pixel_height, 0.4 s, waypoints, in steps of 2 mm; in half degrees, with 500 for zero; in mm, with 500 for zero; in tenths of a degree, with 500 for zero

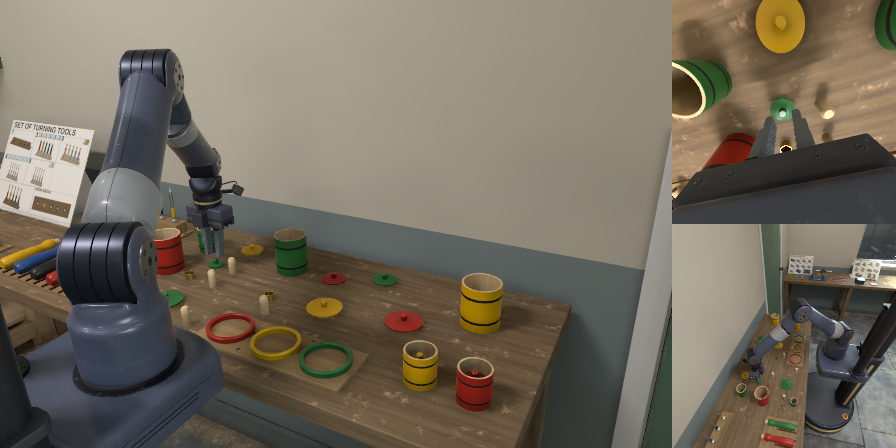R -323 585 1265, 0 100 -1, 86 0 -51, 25. Base. Camera 1432, -1 38 92, 100 4 0

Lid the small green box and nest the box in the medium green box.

R214258412500500500500 B500500500
